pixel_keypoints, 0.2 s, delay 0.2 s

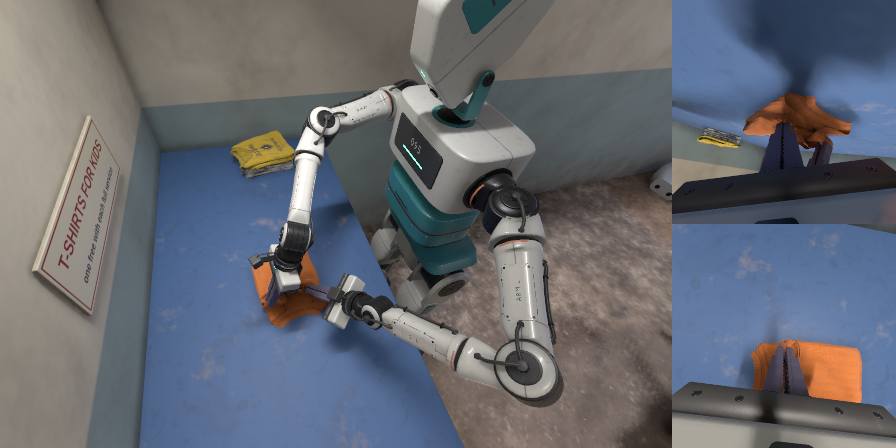R -182 214 868, -35 71 61, -36 -70 61, 4. L -70 192 901, -65 -4 76, -45 82 -34, 2. Base. Camera 858, 8 -65 -76

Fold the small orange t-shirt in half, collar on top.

R445575498436617501435609495 L502612497474601499477595496 B500500500
